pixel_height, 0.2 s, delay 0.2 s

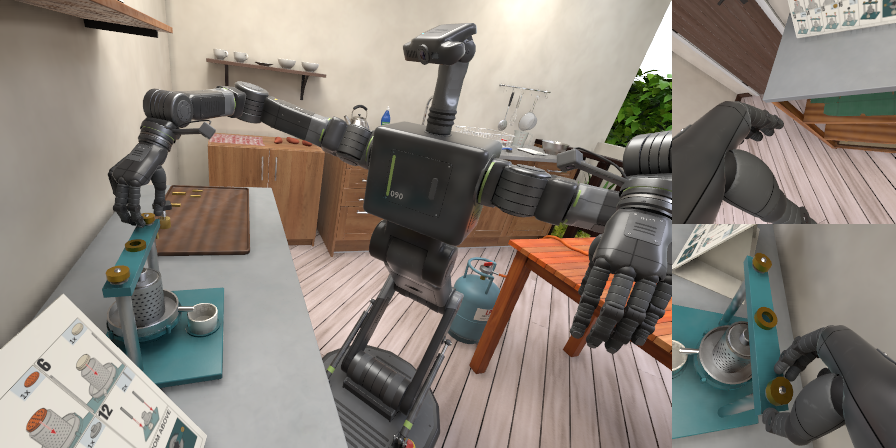R -342 305 594, 0 100 0, -26 0 -97, 37, tips 15 20 124, 23 73 125, 6 73 125, -10 40 66, -21 39 59. L 365 240 341, 0 100 0, 60 0 80, 96, tips 15 12 123, 21 -106 124, 4 -106 125, -13 -107 122, -28 -104 102. Base. Camera 535, 5 42 91, 99 -13 0

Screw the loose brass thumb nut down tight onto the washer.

R146215230500500500497t500502500i500498500m500497500r500500500l500500500 L585308295500500500500 B500500500
